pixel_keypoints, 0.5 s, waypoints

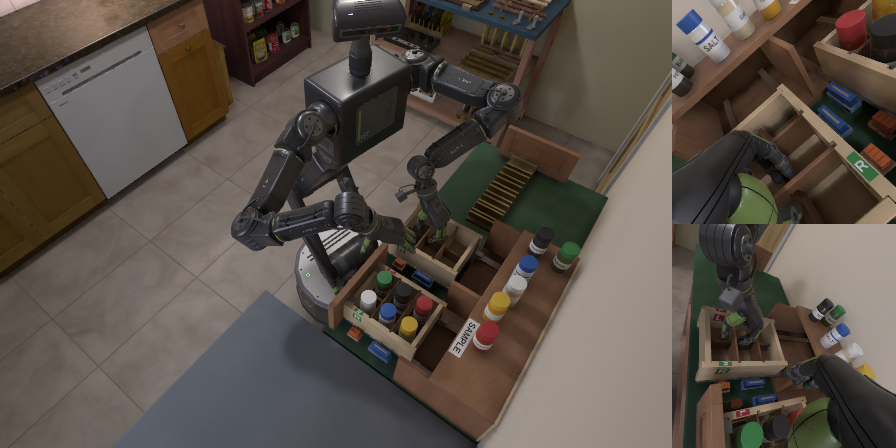R 129 56 1152, 1 60 80, 98 -18 12, 96, tips 15 -12 123, 21 106 124, 4 106 125, -13 107 122, -28 104 102. L 279 28 1373, -12 57 81, -70 -63 34, 29, tips 14 -25 124, 22 -69 125, 5 -69 125, -10 -40 66, -21 -39 60. Base. Camera 1213, -1 -61 -79

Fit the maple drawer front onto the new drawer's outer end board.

R553488500 L617448493596479492613493493t501504500i502496500m501496500r500500500l500500500
